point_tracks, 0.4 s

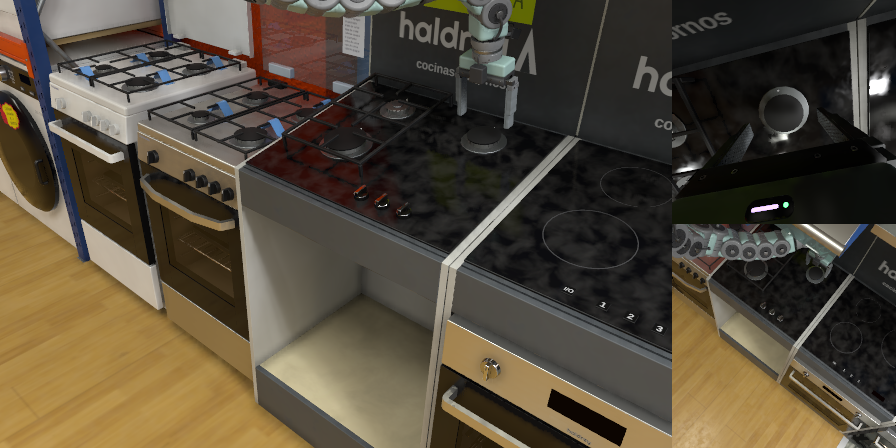R 343 -251 1398, 12 77 63, 74 35 -57, 110. Base. Camera 1484, 1 -86 -52
0: (485.6, 65.8, 1.322)
1: (459.5, 107.6, 1.435)
2: (509.3, 121.5, 1.361)
base: (0.000, 0.000, 0.000)

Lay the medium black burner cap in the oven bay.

0: (485.6, 79.9, 1.345)
1: (462.7, 120.7, 1.453)
2: (505.7, 133.3, 1.388)
